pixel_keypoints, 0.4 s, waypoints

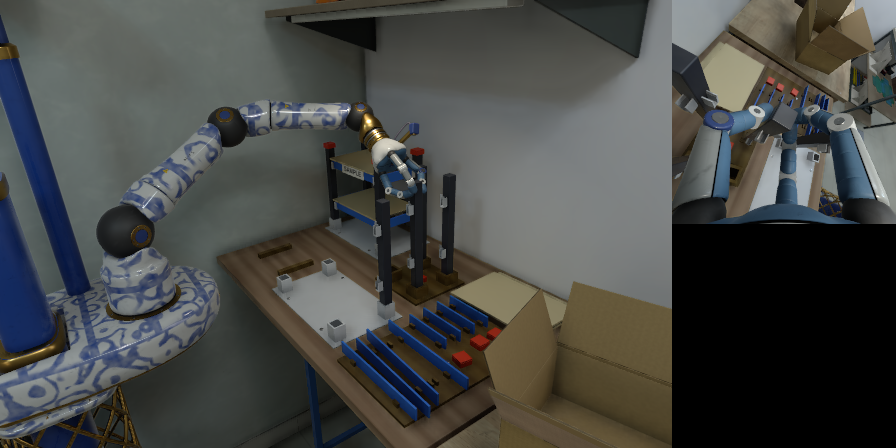R 178 -75 1086, 48 77 -41, -84 26 -48, 16, tips 0 -22 145, 12 10 143, -3 10 140. Base. Camera 649, -7 -92 -40

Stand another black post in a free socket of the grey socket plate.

R541370481576422483570426488t500529483i479478481m502479493 B500500500
